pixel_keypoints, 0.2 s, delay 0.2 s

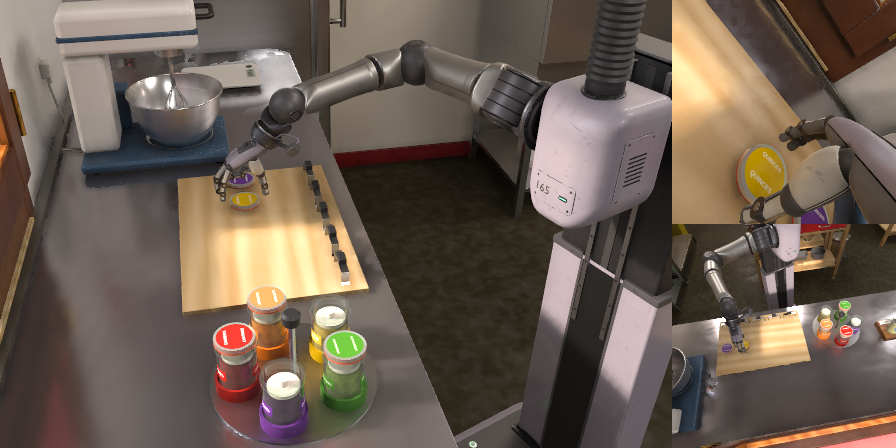R -187 -64 1467, 0 84 55, -98 11 -16, 73, tips 12 -3 105, 20 82 106, 5 82 105, -8 34 55. Base. Camera 1658, 0 -84 -55

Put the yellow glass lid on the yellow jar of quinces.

R404382505429457505387464505t500500500i500500500m500500500r500500500 B500500500
